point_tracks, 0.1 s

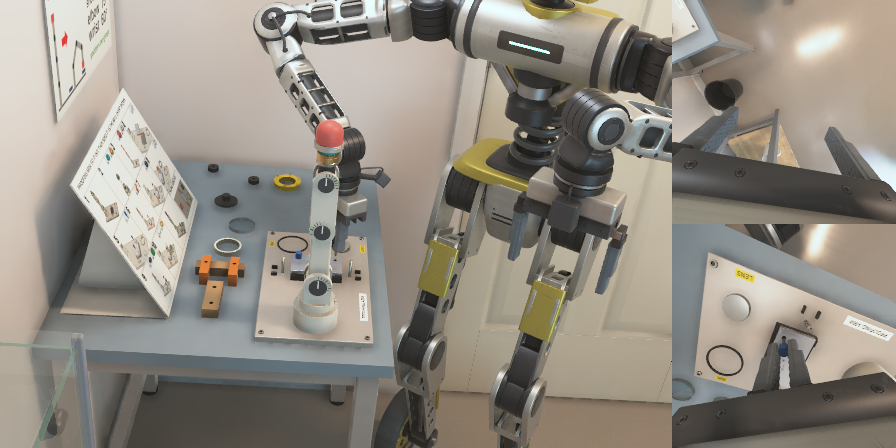R 1 37 1624, -7 86 51, 56 46 -69, 12. L 290 55 1089, -8 86 51, 83 34 -44, 110. Base. Camera 936, 8 -86 -51
0: (340.1, 188.1, 1.562)
1: (331.0, 238.1, 1.635)
2: (340.1, 245.9, 1.613)
10: (577.5, 184.6, 1.027)
11: (605.2, 283.4, 1.060)
12: (510.8, 247.8, 1.117)
base: (0.000, 0.000, 0.000)

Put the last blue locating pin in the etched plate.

0: (339.7, 193.6, 1.569)
1: (332.2, 244.7, 1.637)
2: (337.9, 249.6, 1.623)
10: (577.4, 184.4, 1.027)
11: (605.2, 283.2, 1.060)
12: (510.8, 247.6, 1.117)
